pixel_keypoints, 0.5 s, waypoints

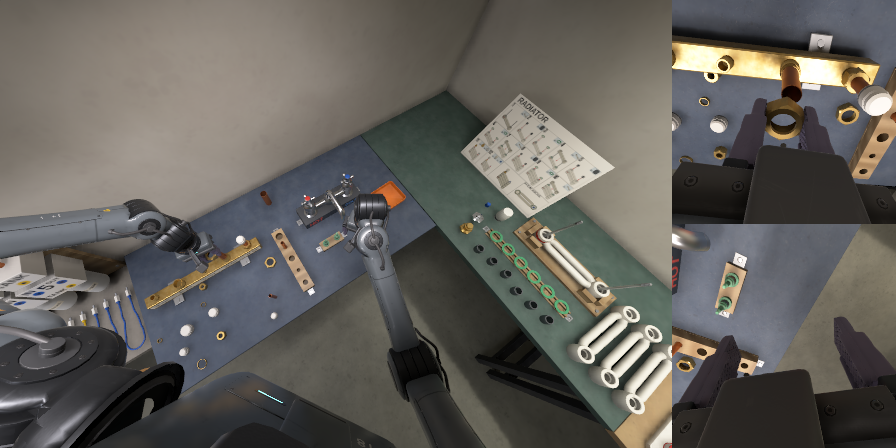R 82 38 749, 0 36 93, 93 35 -14, 94. L -425 104 789, 0 36 93, 88 -44 17, 34. Base. Head 22 69. Camera 943, 0 -36 -93

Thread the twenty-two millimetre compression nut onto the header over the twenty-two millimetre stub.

R529496500 L355520516378534511372539517 B500500500 E501500
